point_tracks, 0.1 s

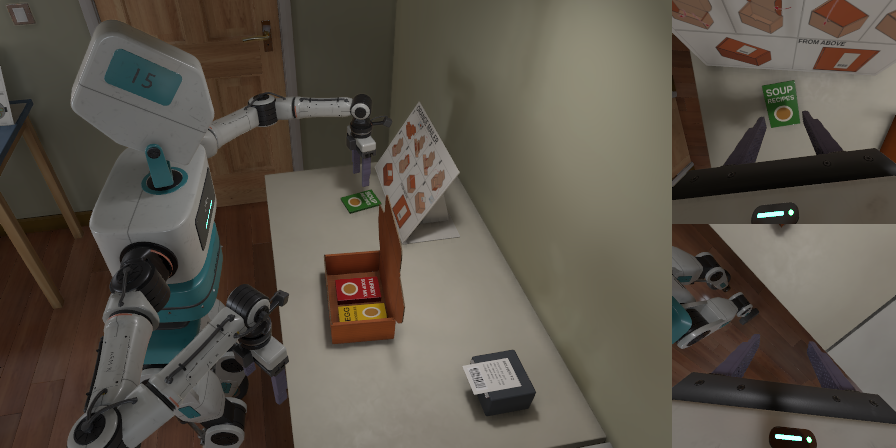R -150 336 1090, 2 74 67, 74 44 -51, 89. L 83 -160 1717, 3 74 67, 35 62 -70, 68. Base. Camera 1156, -2 -74 -67
0: (257.0, 349.0, 1.009)
1: (247.4, 366.5, 1.118)
2: (281.7, 397.2, 1.062)
10: (360.2, 144.9, 1.637)
11: (365.1, 182.6, 1.687)
12: (355.0, 168.0, 1.748)
base: (0.000, 0.000, 0.000)

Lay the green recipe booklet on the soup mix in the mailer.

10: (360.4, 151.4, 1.662)
11: (365.4, 188.4, 1.712)
12: (354.8, 173.9, 1.773)
